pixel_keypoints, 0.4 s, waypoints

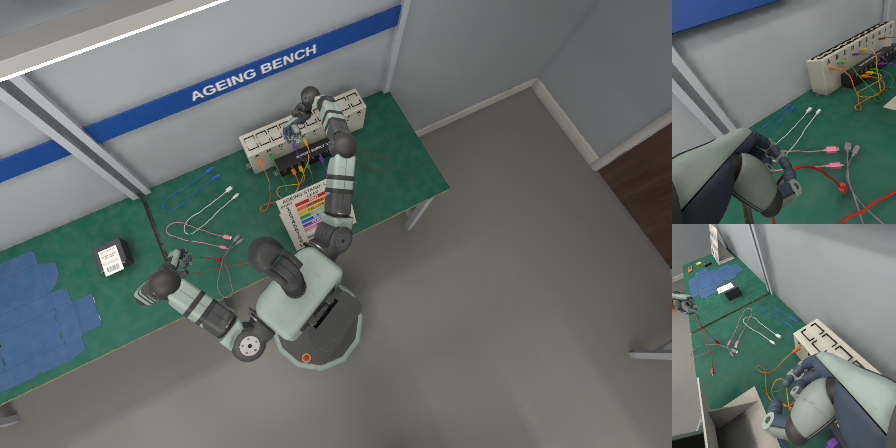R -168 -309 1528, 3 94 34, -77 -19 61, 10, tips 14 23 91, 14 56 91, 5 37 62, -8 34 55. L -574 135 1557, 41 13 90, 33 90 -28, 0, tips 16 -31 91, 17 -42 92, 6 -38 53, -9 -36 48. Base. Camera 2523, 2 -30 -95

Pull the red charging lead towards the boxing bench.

R454332500458380502454379498t500500500i500500500m499500501r500500500 L330545489355553488353542491t500494497i500506496m500500499r500501500 B500500500
